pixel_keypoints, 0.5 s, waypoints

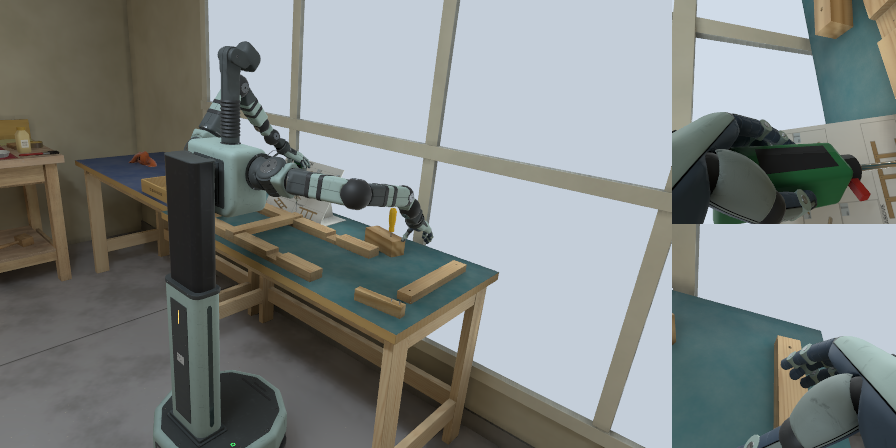R 285 52 1710, -24 68 69, 92 -7 39, 77, tips 13 -5 105, 18 84 105, 3 84 106, -11 85 102. L -179 -246 2143, 1 67 75, -100 -4 4, 36, tips 12 -21 105, 21 -69 106, 4 -69 107, -12 -93 101. Base. Camera 766, 7 -94 -33

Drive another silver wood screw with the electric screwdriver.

R589486500563522499589518501t500499500m500501500r500500500 L456390516453420514462420516t503464484i499518497m500513497r501502501 B500501500
